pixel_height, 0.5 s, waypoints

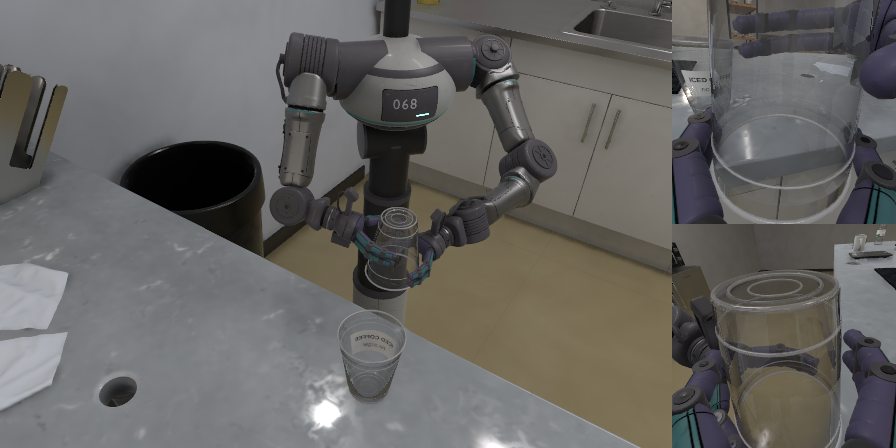R 94 531 661, 93 17 -32, -33 0 -95, 77, tips 0 -45 96, 8 43 97, -8 43 97. L 95 580 665, -80 4 -59, -60 0 80, 76, tips 0 44 96, 8 -43 97, -8 -44 97. Camera 653, 0 60 80, 100 0 0

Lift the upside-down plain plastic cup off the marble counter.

R368231129501508499506t500496500i500506500m500506500 L394263073500500500486t500496501i500503501m500503501
